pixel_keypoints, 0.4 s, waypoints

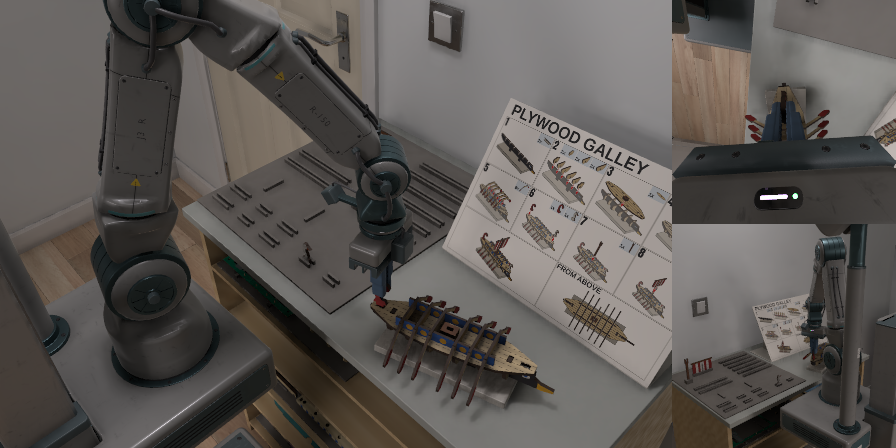R 71 95 1003, 5 76 65, 53 -57 63, 6. Base. Camera 840, -5 -76 -65

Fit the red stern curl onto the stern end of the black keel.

R544509507541601508547589505 B500500500
